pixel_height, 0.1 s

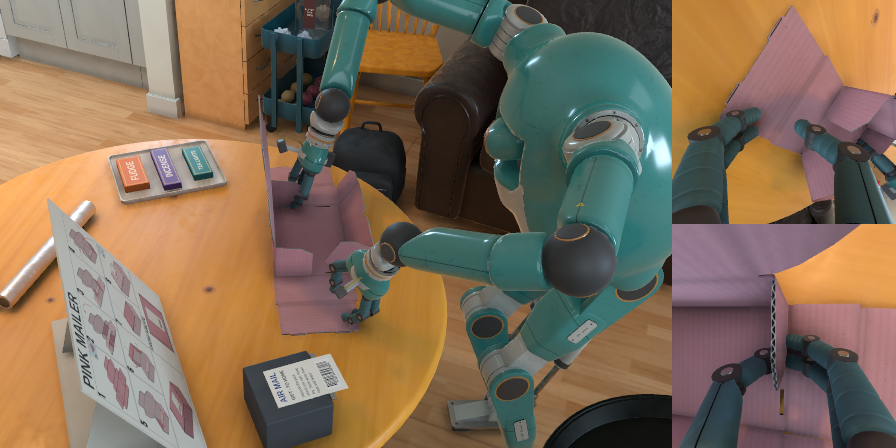R -53 952 1338, -33 93 -17, -19 12 98, 0, tips 0 -7 144, 12 8 145, -12 7 141. L 49 930 1010, -36 85 38, -57 -53 63, 39, tips 0 20 146, 12 -33 149, -12 -37 149. Base. Camera 970, 2 60 80, 100 -4 0

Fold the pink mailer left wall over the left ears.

R294207000502500498500t500512495i500493498m500499502 L338293050498523497496t500502500i500511498m500504499 B500500500
